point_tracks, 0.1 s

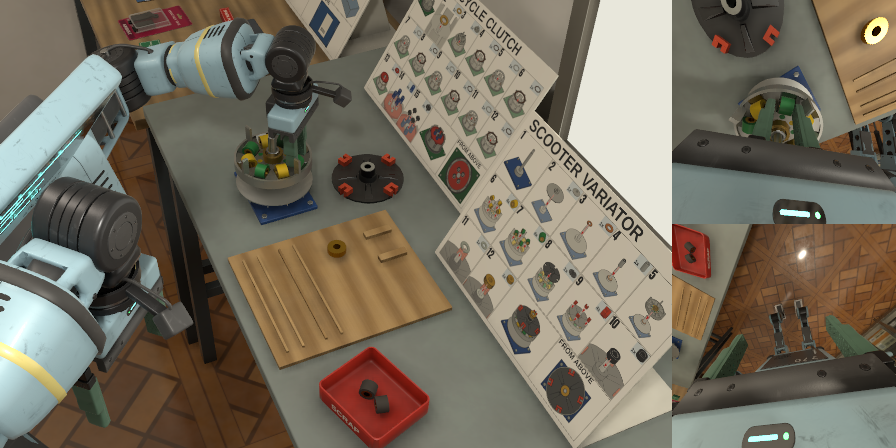R -214 148 908, 0 71 70, -34 66 -67, 110. L -70 -123 1553, 1 71 70, -36 66 -66, 25. Base. Camera 1946, 0 -71 -70
0: (105.8, 290.2, 0.823)
1: (157.2, 320.5, 0.951)
2: (94.1, 417.9, 0.864)
10: (292.1, 97.9, 1.468)
11: (290.0, 161.0, 1.538)
12: (300.0, 145.4, 1.568)
base: (0.000, 0.000, 0.000)

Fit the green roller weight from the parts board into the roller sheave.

0: (105.8, 290.3, 0.823)
1: (157.2, 320.6, 0.951)
2: (94.1, 418.0, 0.864)
10: (292.0, 96.7, 1.466)
11: (289.0, 161.4, 1.533)
12: (300.7, 143.1, 1.568)
